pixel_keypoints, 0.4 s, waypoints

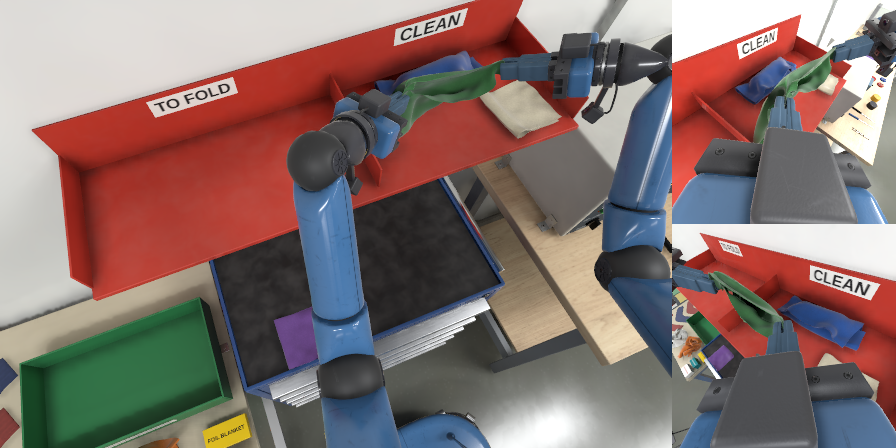R 292 -262 680, -85 -14 51, 38 -83 40, 2. L 100 -193 647, 55 -52 65, 81 52 -27, 2. Base. Camera 991, -2 -44 -90

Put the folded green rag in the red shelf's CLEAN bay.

R745312538666325544668315541 L535413529566373542557367539
